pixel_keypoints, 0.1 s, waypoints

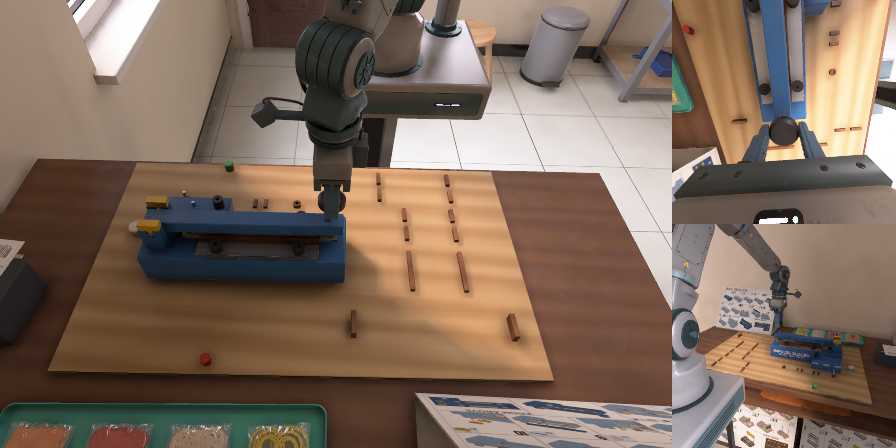R -6 -37 649, -2 63 77, 1 -77 63, 41. Base. Camera 646, 3 -63 -77

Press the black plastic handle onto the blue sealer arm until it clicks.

R493369504490483508492446499 B500500500
